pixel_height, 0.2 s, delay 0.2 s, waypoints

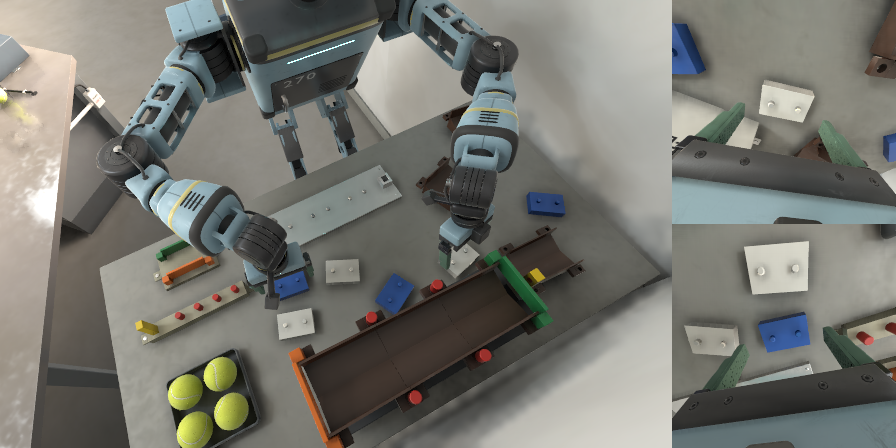R -164 723 238, 1 100 0, -94 1 -33, 104. L 235 727 306, 13 98 -15, 76 0 65, 104. Base. Camera 794, -6 89 46, 100 7 0

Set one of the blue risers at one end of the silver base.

R286279059500500500500 L460249054499500500500
